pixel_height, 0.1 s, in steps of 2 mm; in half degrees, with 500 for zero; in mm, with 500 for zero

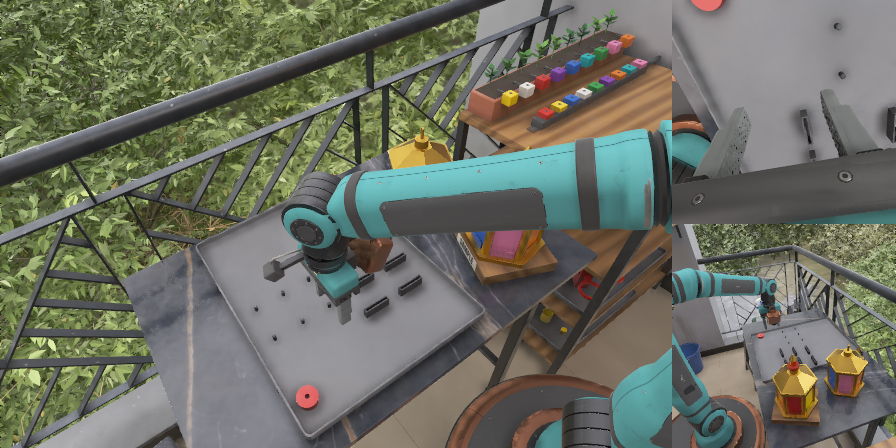R -52 619 425, 1 100 1, -55 0 84, 62. Camera 1479, -5 71 71, 100 8 0

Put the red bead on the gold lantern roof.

R315343413499499501500
